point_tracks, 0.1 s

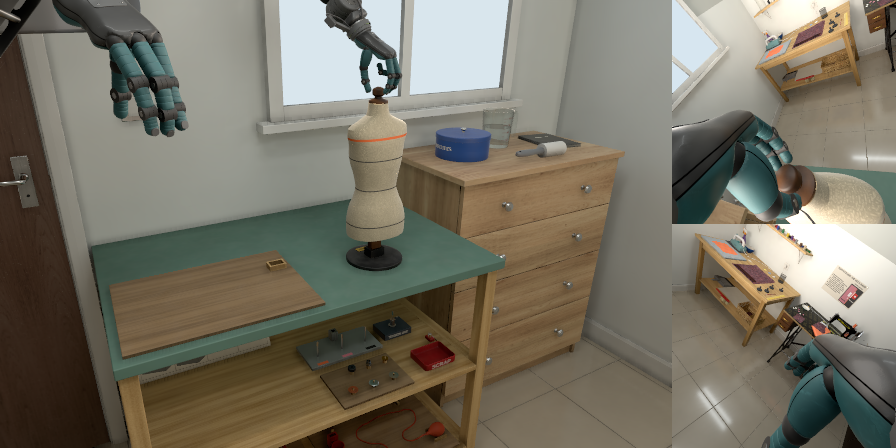R -210 -121 554, 5 90 42, 75 25 -62, 96, tips 15 -12 123, 21 106 124, 4 106 125, -13 107 122. L 107 -348 1284, 0 92 38, -90 -16 41, 36, tips 15 -21 124, 24 -73 125, 6 -72 125, -10 -40 66. Base. Camera 649, -1 -93 -38
0: (119.5, -6.5, 0.503)
1: (119.7, 107.5, 0.590)
2: (173.9, 119.2, 0.518)
3: (0.015, -0.012, 0.123)
4: (0.021, 0.106, 0.124)
5: (0.004, 0.106, 0.125)
6: (-0.013, 0.107, 0.122)
10: (378.4, 37.0, 1.238)
11: (366.8, 86.4, 1.295)
12: (387.4, 87.6, 1.272)
13: (0.015, -0.021, 0.124)
14: (0.024, -0.073, 0.125)
15: (0.006, -0.072, 0.125)
16: (-0.010, -0.040, 0.066)
base: (0.000, 0.000, 0.000)

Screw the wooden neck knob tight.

0: (119.4, -6.6, 0.503)
1: (119.8, 107.4, 0.590)
2: (173.9, 119.0, 0.518)
10: (378.2, 37.0, 1.237)
11: (366.1, 87.0, 1.286)
12: (388.2, 87.1, 1.280)
14: (0.024, -0.072, 0.125)
16: (-0.010, -0.040, 0.065)
